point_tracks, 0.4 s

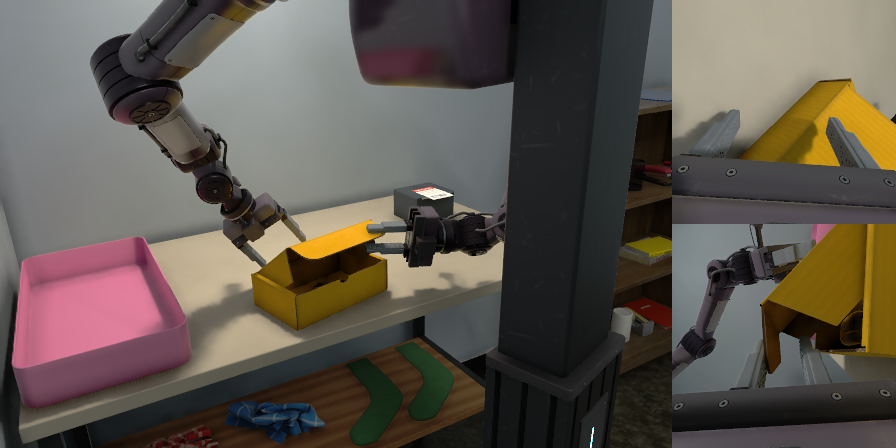R 69 28 1030, -98 3 -18, -6 88 46, 32. L -114 52 1121, 54 63 56, 82 -52 -21, 91. Base. Camera 500, -5 -94 -33
0: (431.3, 235.6, 1.051)
1: (372.7, 225.5, 1.018)
2: (370.1, 249.2, 1.042)
10: (243.2, 211.0, 1.054)
11: (301.7, 233.9, 1.110)
12: (258.6, 261.6, 1.133)
base: (0.000, 0.000, 0.000)

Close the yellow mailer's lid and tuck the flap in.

0: (431.0, 235.7, 1.052)
1: (372.4, 225.6, 1.018)
2: (369.9, 249.2, 1.042)
10: (239.3, 208.5, 1.036)
11: (298.9, 231.9, 1.093)
12: (255.1, 260.2, 1.115)
